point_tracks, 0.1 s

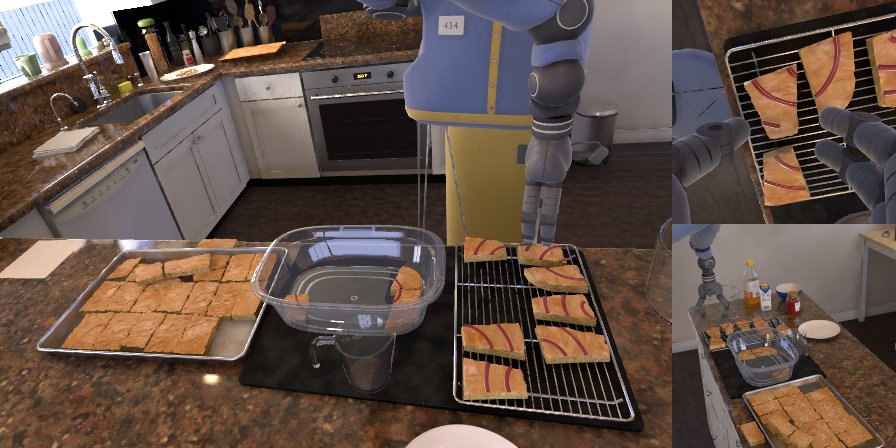R 384 -2 809, 16 84 53, -47 53 -70, 56, tips 0 -40 177, 15 39 178, -15 38 178. Base. Camera 615, -15 -82 -55
0: (546.5, 163.7, 0.746)
1: (543.1, 211.5, 0.836)
2: (537.5, 233.2, 0.782)
3: (0.000, -0.040, 0.177)
4: (0.015, 0.039, 0.178)
5: (-0.015, 0.038, 0.178)
base: (0.000, 0.000, 0.000)

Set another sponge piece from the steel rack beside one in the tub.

0: (551.6, 176.8, 0.759)
1: (545.4, 221.0, 0.852)
2: (543.6, 244.1, 0.797)
